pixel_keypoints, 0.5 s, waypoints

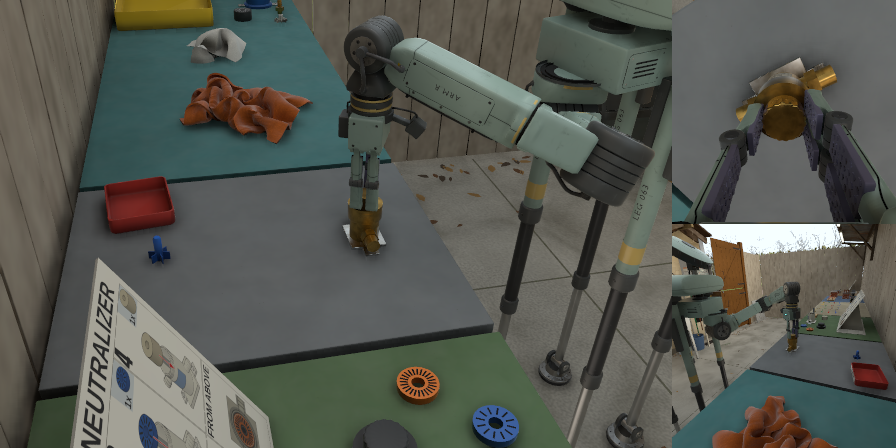R 51 -52 1070, -2 83 55, -23 54 -81, 35. Base. Camera 1484, 2 -83 -55

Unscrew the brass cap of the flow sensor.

R533351500526447486533455514 B500500500
